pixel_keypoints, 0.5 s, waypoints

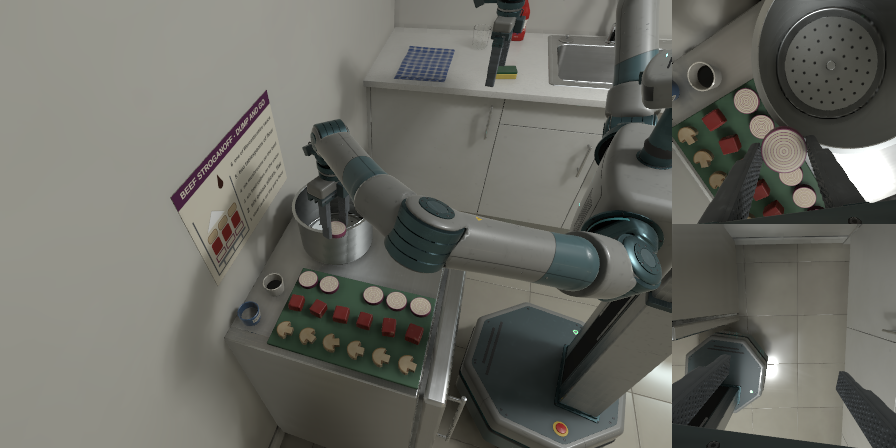R 486 -462 1197, 9 68 73, 48 -67 57, 128. L -1 7 1021, 4 74 67, 65 -53 54, 53. Base. Camera 939, -9 -68 -73

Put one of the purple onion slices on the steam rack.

R666211500652289500663256500 L486407576495456566481473567 B500500500
